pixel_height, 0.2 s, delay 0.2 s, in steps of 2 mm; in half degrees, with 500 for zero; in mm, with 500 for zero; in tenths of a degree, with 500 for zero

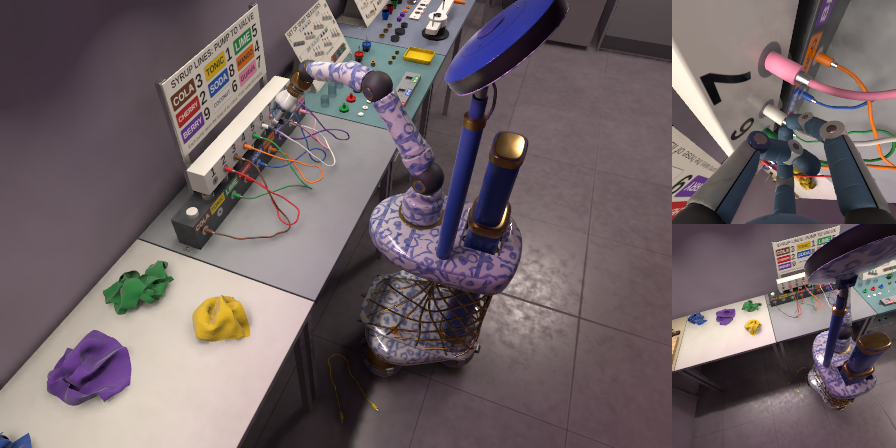R -259 1118 1522, -60 78 -18, 68 39 -62, 16, tips 0 28 102, 8 7 146, -7 7 146. Base. Camera 2169, -1 74 67, 100 1 0

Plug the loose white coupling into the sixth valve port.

R270124525500500500512t500500500i508505499m492504500 B500500500
